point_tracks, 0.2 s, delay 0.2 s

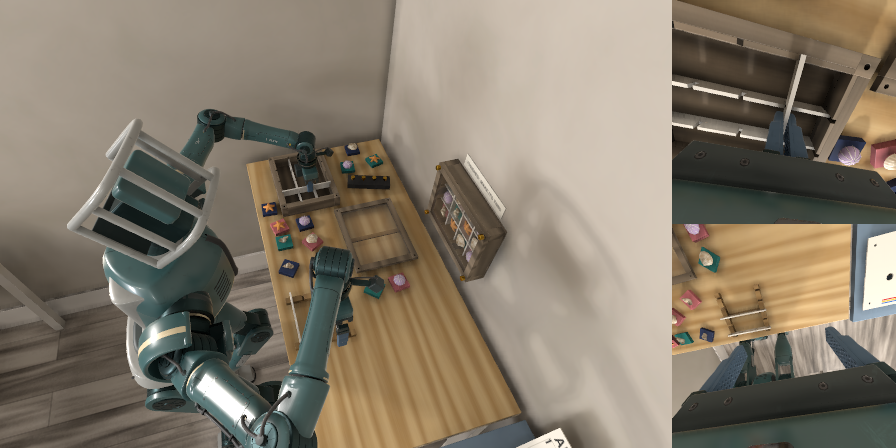R -4 203 935, 0 62 78, 28 75 -60, 110. L -96 -134 1555, 1 63 78, 28 75 -60, 4. Base. Camera 1180, 0 -62 -78
0: (333.1, 288.0, 0.841)
1: (325.4, 290.3, 0.974)
2: (341.8, 342.7, 0.896)
10: (306.6, 162.1, 1.462)
11: (309.5, 188.6, 1.548)
12: (308.0, 184.0, 1.563)
base: (0.000, 0.000, 0.000)

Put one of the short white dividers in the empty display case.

0: (333.4, 288.0, 0.841)
1: (325.6, 290.3, 0.974)
2: (342.0, 342.6, 0.897)
10: (307.2, 163.1, 1.465)
11: (309.5, 189.1, 1.553)
12: (308.1, 185.2, 1.565)
